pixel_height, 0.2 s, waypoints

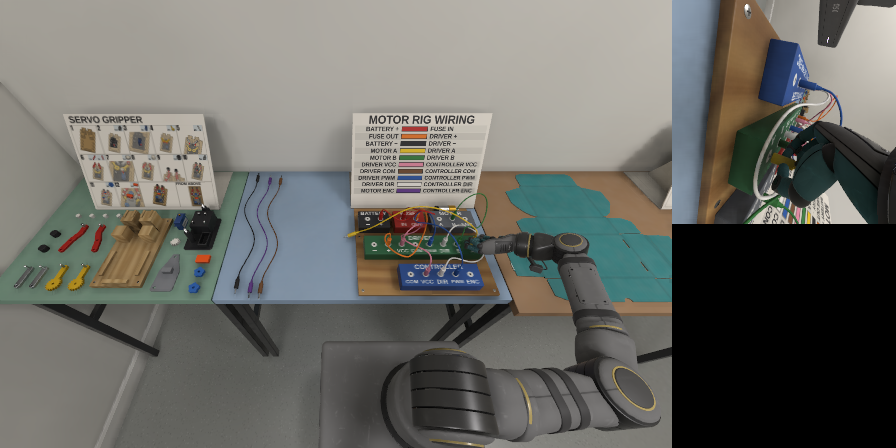R 389 641 449, -25 56 79, -96 -3 -29, 0, tips 12 33 89, 15 50 91, 5 38 53. Base. Head 0 52. Camera 701, 0 79 62, 100 0 0

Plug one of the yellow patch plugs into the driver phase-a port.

R468240046496500498500t505516490i503484490m500500500
